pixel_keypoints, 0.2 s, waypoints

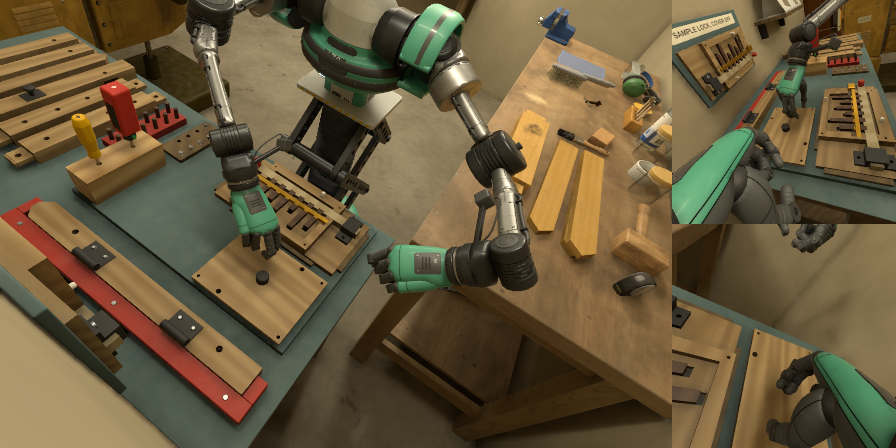R -157 36 744, -21 60 77, 56 72 -40, 38, tips 14 20 124, 23 73 126, 7 73 126, -10 40 66, -22 39 59. L 101 80 650, -23 28 93, 97 13 21, 12, tips 18 -28 107, 18 -66 108, 7 -44 74, -10 -40 66, -21 -39 59. Base. Camera 1515, 21 -61 -77

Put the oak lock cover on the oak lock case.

R430506457422544463431574460t500500500i500500500m500502500r500500500l501500499 L583542501562563501544561499t500500501i500501501m500500500r500500500l500500499 B500500500
